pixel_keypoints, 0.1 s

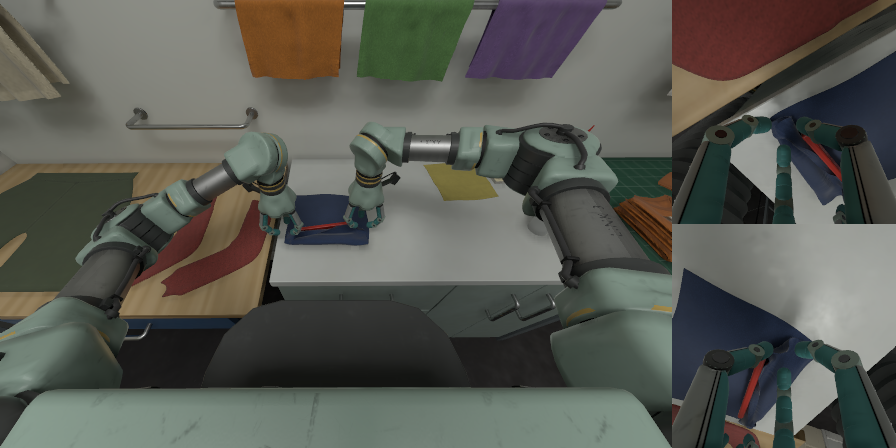R 75 -11 640, 0 62 79, 1 79 -62, 30, tips 0 -23 147, 20 11 147, -20 12 147. L -141 9 627, 1 62 78, -2 -78 62, 34, tips 0 25 147, 22 -12 146, -21 -13 146. Base. Head 0 52. Camera 970, 0 -62 -79

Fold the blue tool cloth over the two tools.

R530453517524486518526509511i500500500m500500500 L442465524451499516449518525t500500500i500500500m500500500 B500500500
